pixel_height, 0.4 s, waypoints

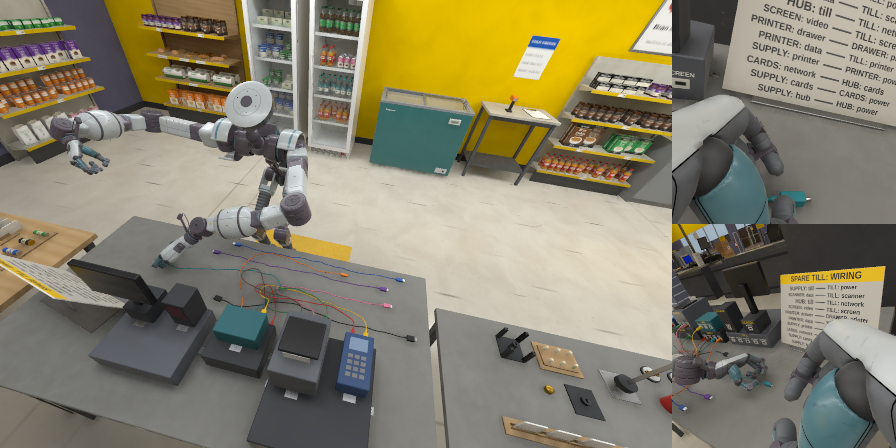R -1019 706 1064, 76 65 5, 6 0 -100, 10, tips 24 36 133, 26 80 135, 9 54 92. L -727 986 776, -71 69 12, 16 0 99, 12, tips 24 -35 133, 26 -82 135, 9 -54 93. Base. Camera 1013, 6 67 74, 100 -9 0

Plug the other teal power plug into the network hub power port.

R104168307500500500499t500500500i500501500m500500500 L158261003500500500501t500500500i500500500m500500500 B500500500
